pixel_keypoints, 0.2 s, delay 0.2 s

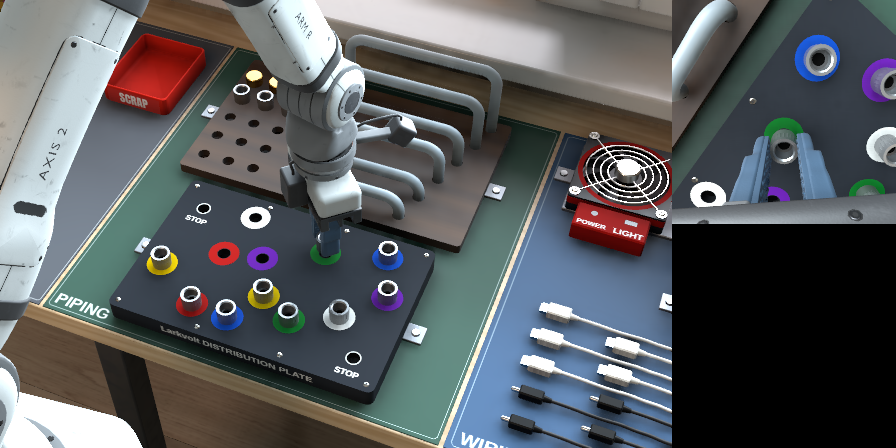R -12 14 1196, 1 67 75, 34 70 -63, 21. Camera 939, -1 -67 -74

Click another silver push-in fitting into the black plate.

R486414505486514499492532510
